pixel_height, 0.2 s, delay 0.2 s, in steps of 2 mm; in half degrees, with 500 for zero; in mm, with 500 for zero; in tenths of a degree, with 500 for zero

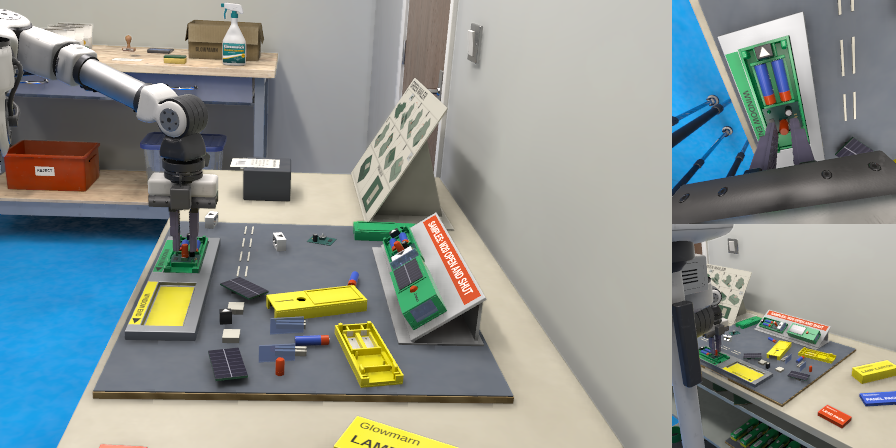R -239 466 1174, 0 100 0, 100 0 5, 18. Base. Camera 1346, 2 33 94, 100 -5 0

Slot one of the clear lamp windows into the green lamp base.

R197230458500521500496
